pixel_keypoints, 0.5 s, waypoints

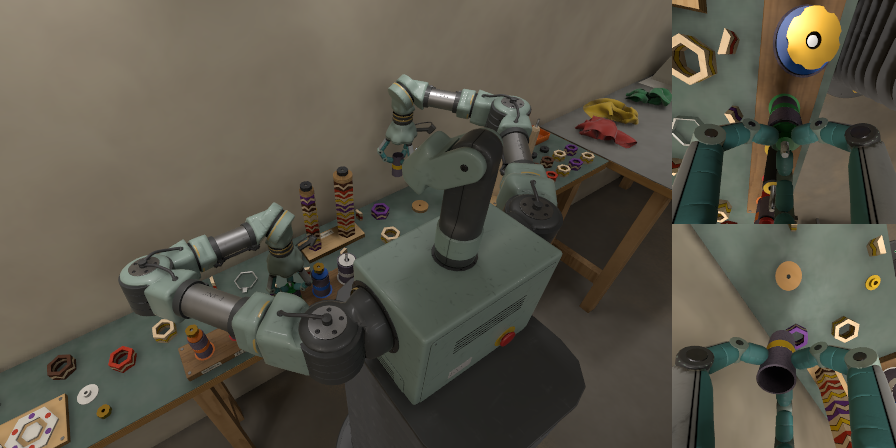R 205 -201 1230, 6 70 71, -49 64 -59, 30, tips 0 -26 133, 14 8 131, -23 14 132. L -120 169 1025, 7 72 69, 94 18 -29, 17, tips 0 17 132, 13 -7 132, -15 -8 132. Base. Camera 924, -7 -72 -69

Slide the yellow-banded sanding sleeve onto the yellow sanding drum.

R544361393546410397541420402t500506497i495497497m505494497 L429538448449588449428582455t500510500i511494500m491495500 B500500500
